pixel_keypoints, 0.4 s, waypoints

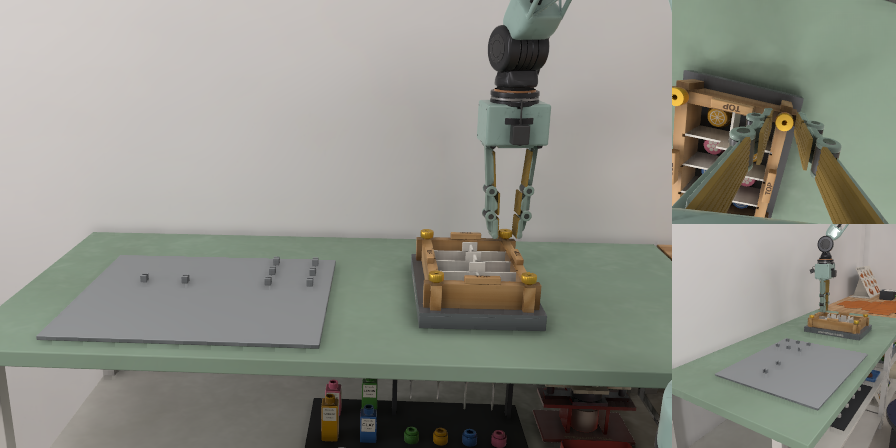R 334 1 1465, 0 96 28, 100 -1 4, 34. Base. Camera 530, 0 -96 -29

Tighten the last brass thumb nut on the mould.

R672410500662500501673499500 B500500500
